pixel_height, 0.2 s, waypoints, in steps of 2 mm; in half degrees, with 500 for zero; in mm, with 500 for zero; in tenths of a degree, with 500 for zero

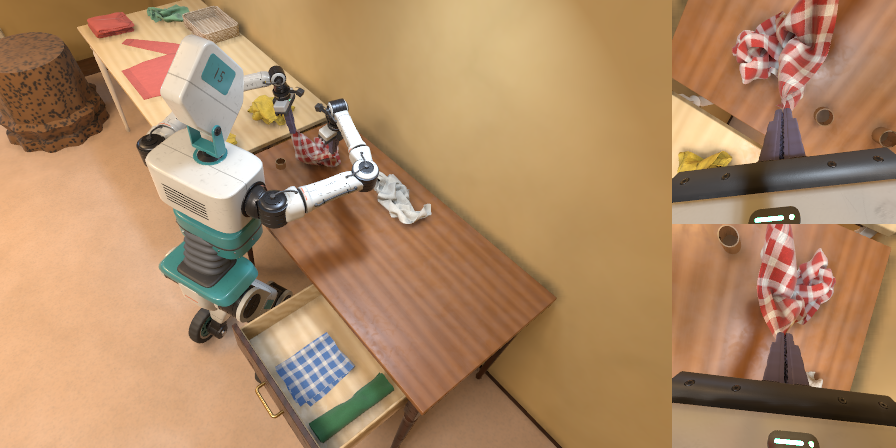R 27 1183 1375, -4 96 27, 74 -15 65, 2. L -144 1196 1513, 19 98 0, -22 4 -97, 2. Base. Camera 2118, 3 77 64, 100 -3 0

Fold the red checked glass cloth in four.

R333146475504495495498 L292125470507515495503 B500500500
